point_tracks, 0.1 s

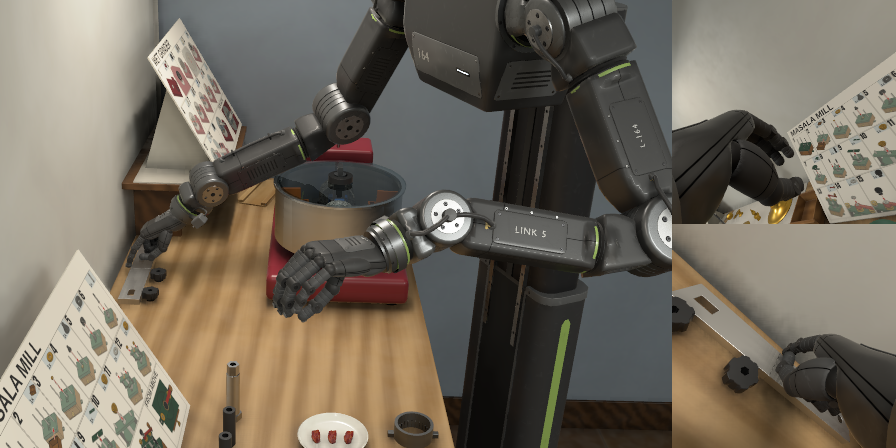R -362 79 1709, -10 91 40, -99 -8 -7, 0, tips 27 65 80, 24 93 102, 4 33 54, -8 31 49, -19 32 46. L -49 97 992, -56 82 10, 71 42 56, 22, tips 12 -22 104, 18 -57 106, 3 -57 106, -11 -58 102, -23 -59 92. Base. Camera 795, 5 -91 -40
0: (156.4, 207.7, 1.661)
1: (160.4, 262.7, 1.709)
2: (150.4, 262.0, 1.708)
3: (0.027, 0.065, 0.080)
4: (0.024, 0.093, 0.102)
5: (0.004, 0.033, 0.054)
6: (-0.008, 0.031, 0.049)
7: (-0.019, 0.032, 0.046)
10: (350.2, 221.2, 0.981)
11: (306.2, 312.3, 1.004)
12: (279.3, 299.2, 0.980)
13: (0.012, -0.022, 0.104)
14: (0.018, -0.057, 0.106)
15: (0.003, -0.057, 0.106)
16: (-0.011, -0.058, 0.102)
17: (-0.023, -0.059, 0.092)
base: (0.000, 0.000, 0.000)

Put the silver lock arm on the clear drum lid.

0: (156.5, 194.9, 1.649)
1: (160.6, 250.7, 1.698)
2: (150.5, 249.9, 1.697)
4: (0.024, 0.091, 0.103)
6: (-0.008, 0.031, 0.050)
10: (350.6, 221.0, 0.981)
11: (306.4, 312.1, 1.004)
12: (279.6, 298.9, 0.980)
14: (0.018, -0.056, 0.106)
